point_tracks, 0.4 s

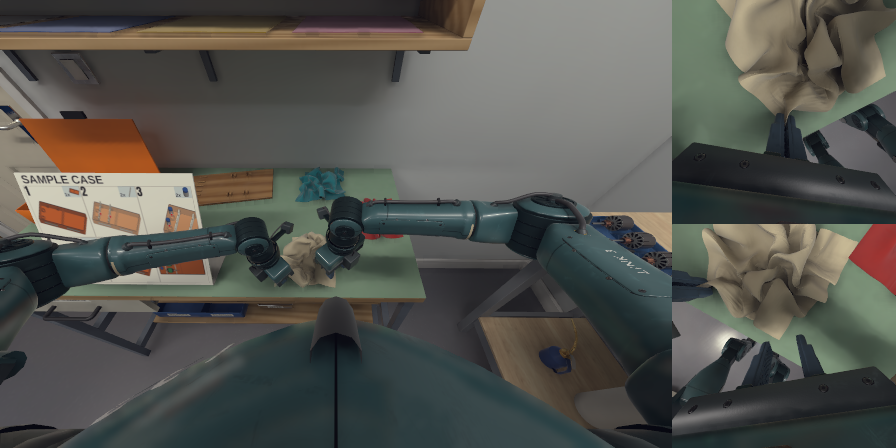R 1 113 573, -9 60 79, 72 -51 47, 35. L -148 146 609, 8 58 81, 73 52 -45, 3. Base. Head 0 48. Camera 575, 0 -67 -74
0: (340.5, 242.4, 0.478)
1: (327.6, 273.9, 0.561)
2: (342.9, 261.0, 0.586)
10: (265.8, 256.4, 0.512)
11: (283.0, 279.5, 0.604)
12: (277.9, 274.3, 0.614)
base: (0.000, 0.000, 0.000)
head: (0.000, 0.837)

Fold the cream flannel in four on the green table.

0: (330.9, 244.9, 0.498)
1: (322.3, 277.3, 0.577)
2: (337.4, 264.6, 0.603)
10: (251.7, 259.6, 0.503)
11: (274.9, 279.4, 0.598)
12: (270.1, 274.0, 0.609)
